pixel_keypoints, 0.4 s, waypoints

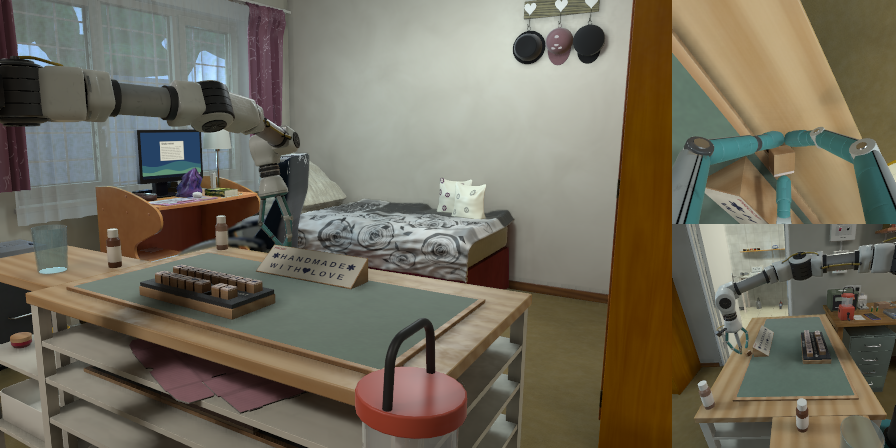R -155 61 1640, 18 98 7, 98 -17 -9, 26, tips 0 -7 200, 6 4 200, -39 22 200. Base. Camera 398, 0 -99 -17

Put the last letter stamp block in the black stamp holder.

R444479489444542488457539488t500501501i499500500m500500500 B500500500
